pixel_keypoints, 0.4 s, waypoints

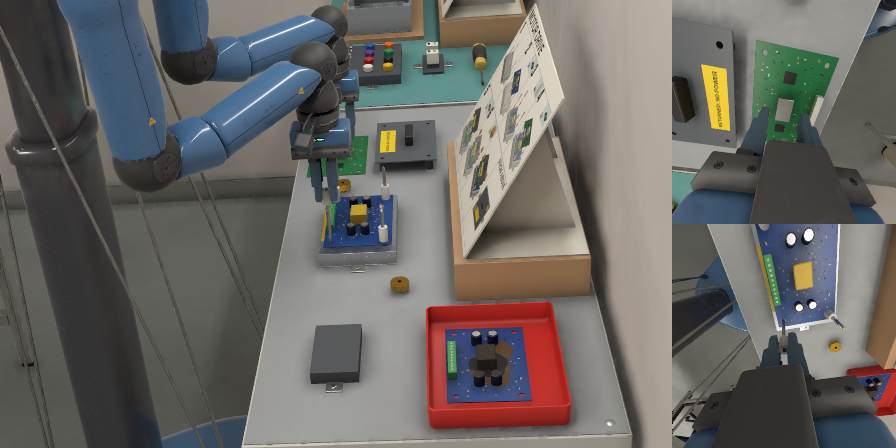R -16 -53 1857, 9 87 49, 99 -5 -10, 14. L 5 -184 2242, 9 87 48, -99 5 9, 42. Base. Camera 987, -9 -87 -49

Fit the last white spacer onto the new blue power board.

R483353500483452499495451500 L496285502486370503517367503
